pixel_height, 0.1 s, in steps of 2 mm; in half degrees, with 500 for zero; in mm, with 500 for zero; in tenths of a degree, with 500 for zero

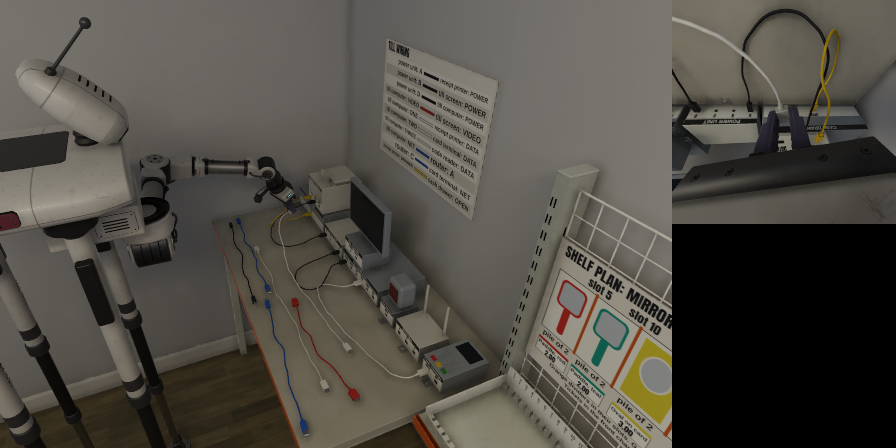R -173 915 1513, 32 91 28, -66 0 75, 16. Base. Camera 1850, 0 55 84, 100 0 0

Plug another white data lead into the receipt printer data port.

R297206464501520500484
